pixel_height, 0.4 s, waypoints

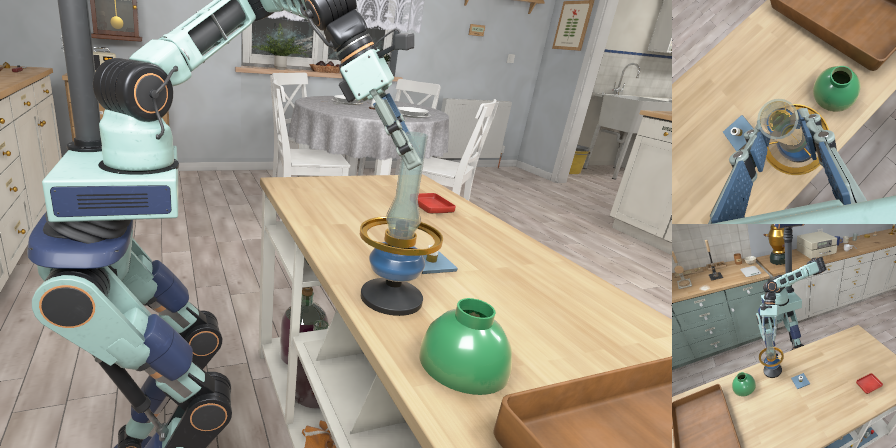R 147 178 792, 57 81 -12, -21 0 -98, 40. Base. Camera 475, 3 38 92, 100 -9 0

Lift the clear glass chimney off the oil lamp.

R415126341500500500491 B500500500
